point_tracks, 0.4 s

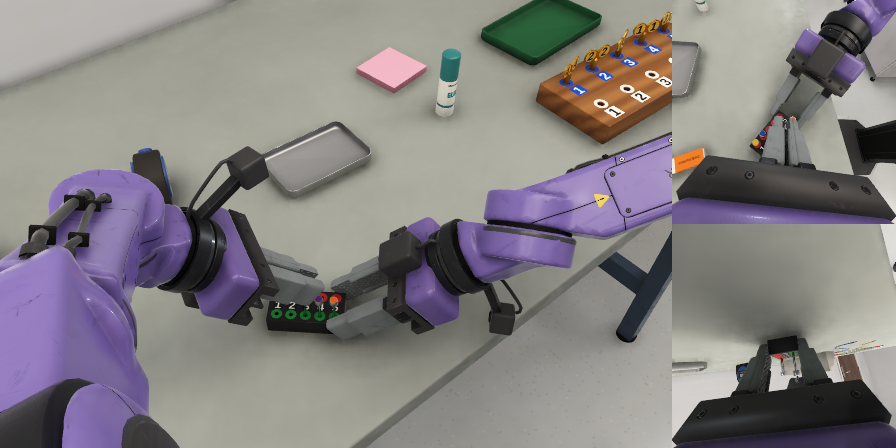R 10 86 664, -75 39 53, -8 74 -66, 39. L -32 59 623, 66 26 70, 40 67 -62, 7. Camera 574, -2 -67 -74
0: (442.1, 264.5, 0.601)
1: (346.6, 282.7, 0.684)
2: (342.5, 329.8, 0.645)
10: (202.9, 255.6, 0.538)
11: (307.6, 294.0, 0.614)
12: (297.3, 273.3, 0.631)

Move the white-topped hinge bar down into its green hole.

0: (441.9, 264.6, 0.601)
1: (346.2, 286.5, 0.681)
2: (342.7, 325.7, 0.648)
10: (205.7, 264.1, 0.546)
11: (308.2, 300.0, 0.623)
12: (298.9, 281.2, 0.638)
